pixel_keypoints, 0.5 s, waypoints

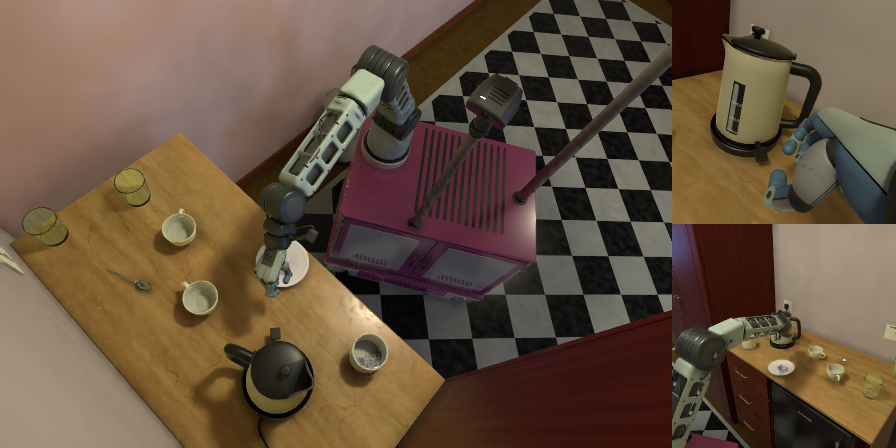R -130 156 1036, 18 68 71, -53 68 -51, 11, tips 14 22 90, 15 54 90, 5 36 62, -8 34 55, -18 33 49. Camera 1151, 13 -43 -89

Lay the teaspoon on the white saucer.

R370530503374556517364573511t501501501i499502502m500500500r501500500l500499500
